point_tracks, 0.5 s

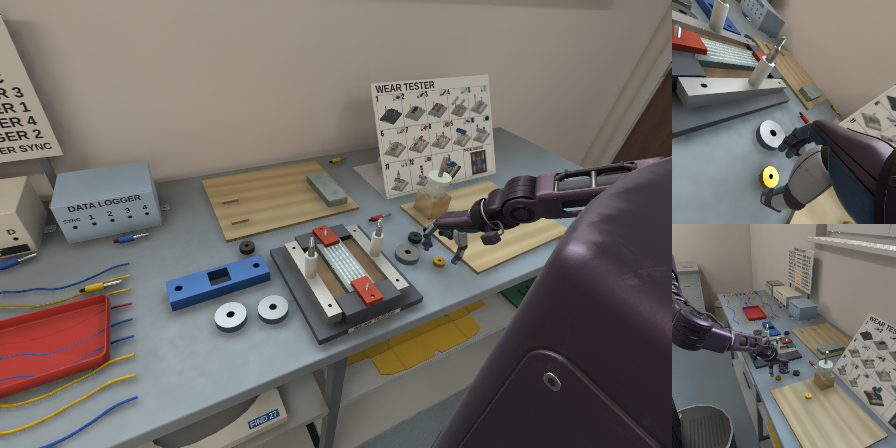R 221 58 725, -7 79 61, -73 -46 51, 49, tips 13 8 105, 20 70 106, 5 70 105, -8 33 54, -18 34 48. Base. Camera 514, 7 -79 -61
0: (456.7, 203.9, 0.652)
1: (455.2, 259.3, 0.708)
2: (426.3, 242.8, 0.743)
3: (0.013, 0.008, 0.105)
4: (0.020, 0.070, 0.106)
5: (0.005, 0.070, 0.105)
6: (-0.008, 0.033, 0.054)
7: (-0.018, 0.034, 0.048)
base: (0.000, 0.000, 0.000)

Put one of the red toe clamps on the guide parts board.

0: (439.9, 200.8, 0.604)
1: (441.5, 256.4, 0.670)
2: (406.4, 246.4, 0.686)
3: (0.013, 0.009, 0.105)
5: (0.005, 0.071, 0.105)
6: (-0.008, 0.033, 0.055)
7: (-0.018, 0.033, 0.049)
